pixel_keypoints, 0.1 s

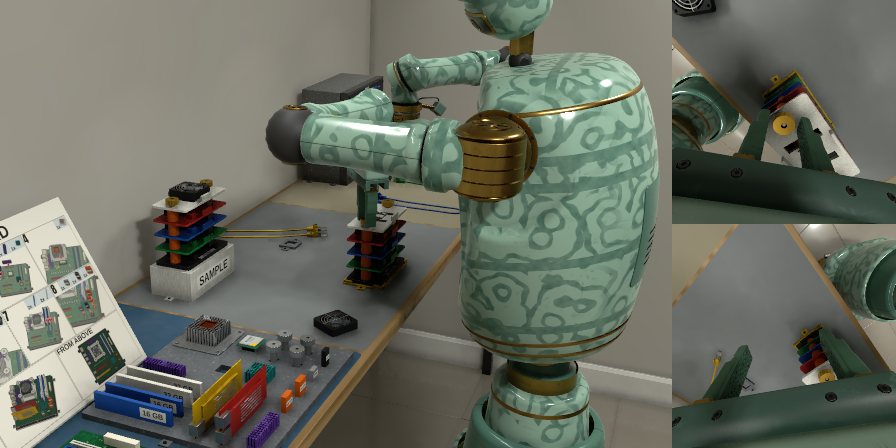R 146 -113 1847, 0 94 33, 63 26 -73, 79. L 60 -13 1662, -1 94 34, -30 -33 89, 33. Base. Camera 698, 1 -94 -34

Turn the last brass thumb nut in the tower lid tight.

R567340500 L531401500520484496539494503 B500500500
